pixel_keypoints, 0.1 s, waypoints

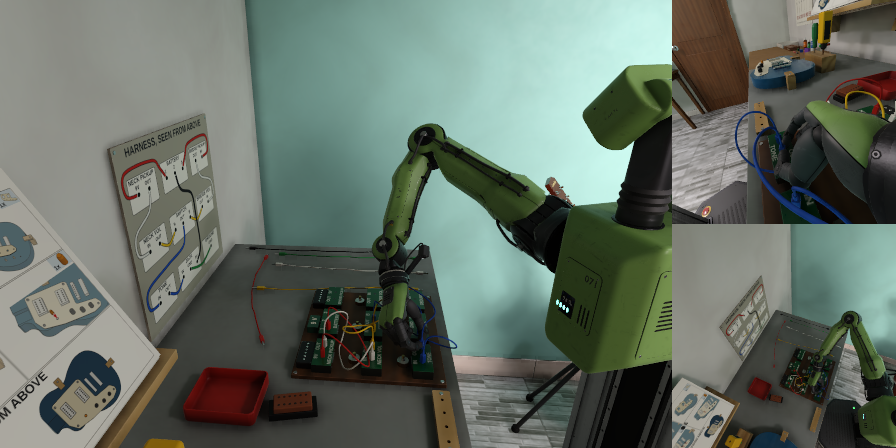R 174 252 875, 54 84 -8, -60 31 -74, 0, tips 18 35 106, 20 54 108, 7 46 62, -10 44 55. Base. Camera 1412, -2 -92 -38

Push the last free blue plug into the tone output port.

R552608500587678503580689498t502518489i502483487m500500501r500500501 B500500500
